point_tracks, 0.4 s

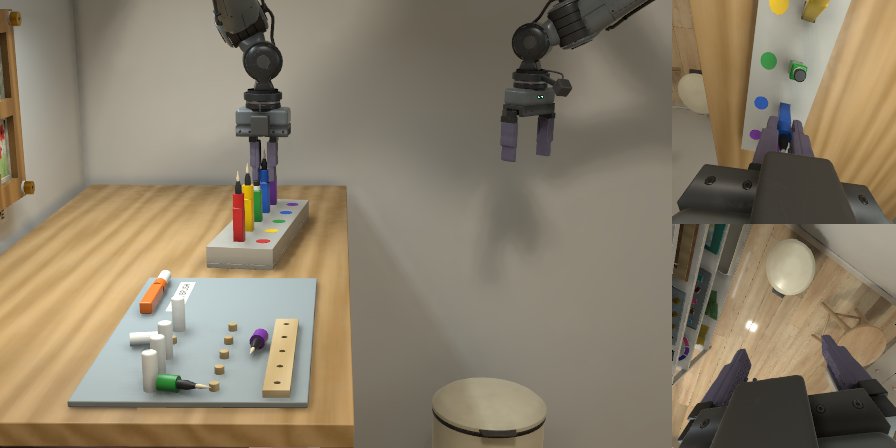R 365 -138 1753, -1 97 25, 77 -15 62, 94. L -133 -92 1694, 0 97 25, -100 -2 7, 18. Base. Camera 437, 0 -97 -25
0: (529.2, 88.2, 1.723)
1: (506.0, 154.1, 1.717)
2: (543.9, 148.1, 1.788)
10: (262.2, 108.4, 1.664)
11: (253.1, 173.0, 1.695)
12: (273.7, 173.3, 1.692)
base: (0.000, 0.000, 0.000)

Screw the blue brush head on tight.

0: (529.3, 88.2, 1.723)
1: (506.2, 154.2, 1.717)
2: (544.1, 148.1, 1.788)
10: (262.3, 108.4, 1.664)
11: (249.3, 172.9, 1.696)
12: (277.7, 173.5, 1.690)
